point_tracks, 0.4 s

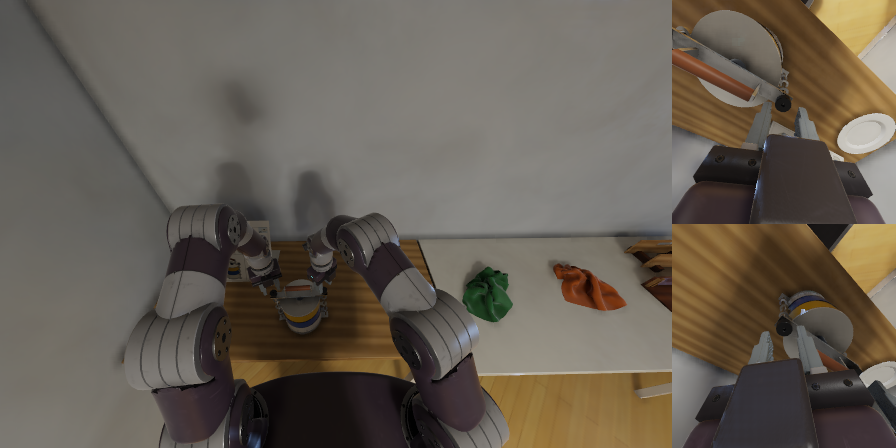R -45 217 802, 0 73 69, -65 52 -55, 36. L -230 226 793, 0 72 69, -91 29 -30, 36. Base. Camera 960, 0 -72 -70
0: (320.9, 263.6, 0.719)
1: (327.7, 278.6, 0.817)
2: (317.0, 289.2, 0.786)
10: (262.5, 267.0, 0.710)
11: (262.1, 289.9, 0.784)
12: (277.8, 284.0, 0.801)
base: (0.000, 0.000, 0.000)

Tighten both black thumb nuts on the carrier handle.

0: (334.3, 267.2, 0.642)
1: (338.2, 276.5, 0.754)
2: (324.1, 290.8, 0.720)
10: (243.2, 271.6, 0.631)
11: (243.6, 292.1, 0.717)
12: (264.0, 281.9, 0.739)
